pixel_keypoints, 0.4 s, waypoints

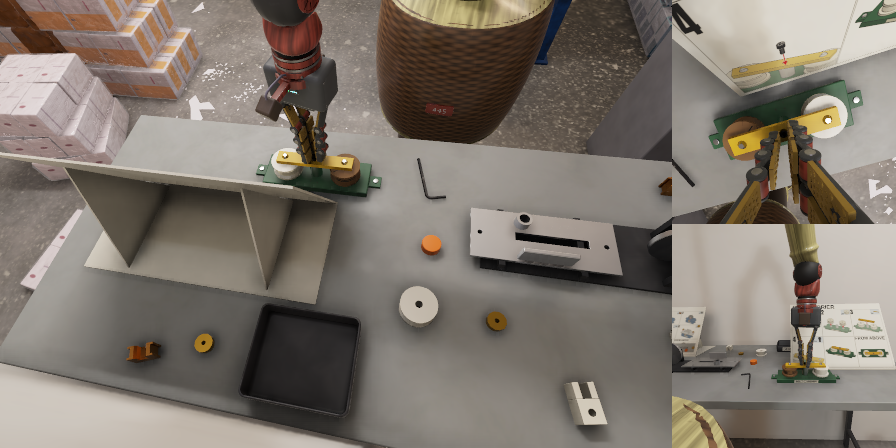R -37 -131 649, 7 49 87, -90 -34 27, 9. Camera 567, -7 -49 -87

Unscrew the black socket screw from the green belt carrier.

R466308503482387508471390495
